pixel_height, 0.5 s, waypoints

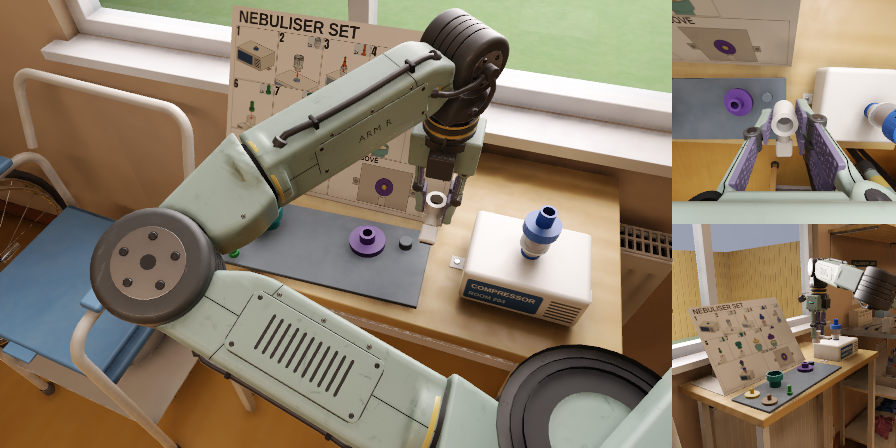R 123 517 469, 1 100 7, 95 1 -30, 28. Camera 647, -3 77 64, 100 4 0

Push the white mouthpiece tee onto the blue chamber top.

R515179202494504502472
